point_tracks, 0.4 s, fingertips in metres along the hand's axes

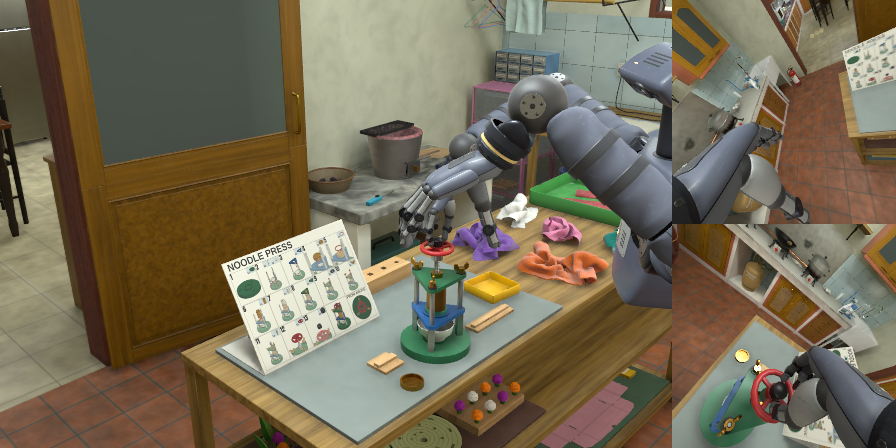R 242 33 1706, 4 93 37, -77 27 -59, 20, tips 15 23 125, 15 71 125, 6 44 74, -10 40 66, -21 39 60. L 162 18 1010, 3 93 37, 97 7 -25, 96, tips 15 12 123, 21 -106 124, 4 -106 125, -13 -107 122, -28 -104 102. Base. Camera 978, -3 -93 -37
0: (437.7, 189.3, 1.661)
1: (442.4, 234.7, 1.717)
2: (431.1, 239.4, 1.694)
3 thumb: (0.015, 0.023, 0.125)
4 index: (0.015, 0.071, 0.125)
5 middle: (0.006, 0.044, 0.074)
6 ring: (-0.010, 0.040, 0.066)
7 little: (-0.021, 0.039, 0.060)
10: (452.4, 153.9, 0.966)
11: (492.1, 239.1, 0.995)
12: (409.1, 233.2, 1.025)
13 thumb: (0.015, 0.012, 0.123)
14 index: (0.021, -0.106, 0.124)
15 middle: (0.004, -0.106, 0.125)
16 ring: (-0.013, -0.107, 0.122)
17 little: (-0.028, -0.104, 0.102)
base: (0.000, 0.000, 0.000)

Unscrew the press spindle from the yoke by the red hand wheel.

0: (437.8, 189.5, 1.661)
1: (444.8, 236.2, 1.709)
2: (429.2, 238.3, 1.701)
3 thumb: (0.015, 0.023, 0.124)
5 middle: (0.006, 0.043, 0.074)
10: (452.2, 154.4, 0.965)
11: (491.9, 239.7, 0.995)
12: (408.9, 233.7, 1.024)
